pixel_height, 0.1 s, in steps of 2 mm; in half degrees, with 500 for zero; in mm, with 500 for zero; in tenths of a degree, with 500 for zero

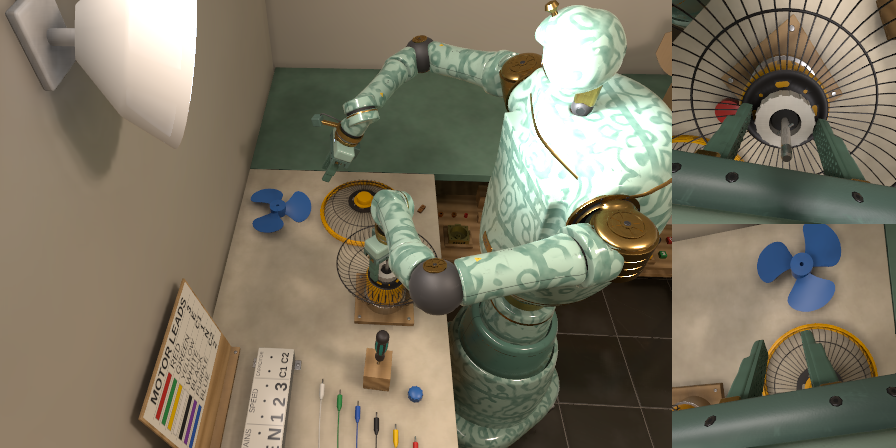R -42 953 1030, -42 91 -1, -2 0 100, 36. L 103 1026 762, -1 100 -1, -81 -1 -59, 66. Base. Camera 1964, -1 75 66, 100 2 0

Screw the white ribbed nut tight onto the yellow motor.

R326170505 L386267469500446501500 B500500500
